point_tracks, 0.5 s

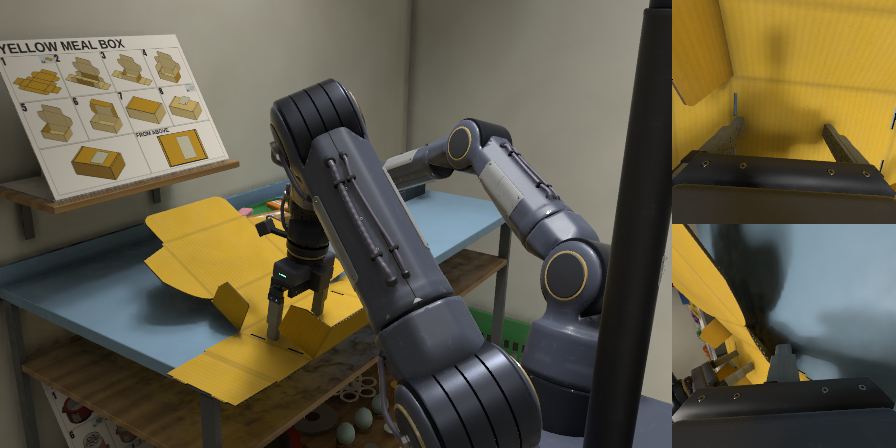R -15 82 1364, -49 80 -36, 38 56 74, 0. L -68 163 1140, -15 90 40, 58 -25 77, 110. Base. Camera 1346, 1 -95 -31
0: (355.5, 216.6, 1.407)
1: (325.8, 260.6, 1.357)
2: (329.6, 265.6, 1.372)
10: (304.8, 256.4, 1.091)
11: (318.3, 305.1, 1.190)
12: (270.6, 332.3, 1.090)
base: (0.000, 0.000, 0.000)

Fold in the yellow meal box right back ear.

0: (365.3, 209.6, 1.314)
1: (329.3, 257.8, 1.288)
2: (333.9, 261.9, 1.304)
10: (305.0, 260.7, 1.094)
11: (318.6, 308.9, 1.193)
12: (270.8, 336.5, 1.093)
